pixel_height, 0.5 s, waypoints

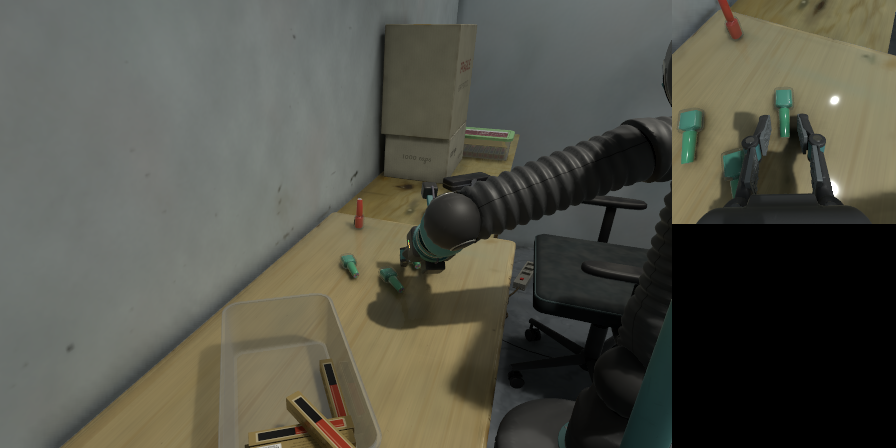R 153 402 752, -4 66 75, 100 0 5, 34. Camera 424, 0 40 92, 100 0 0

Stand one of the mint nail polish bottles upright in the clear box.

R416258021500501500466
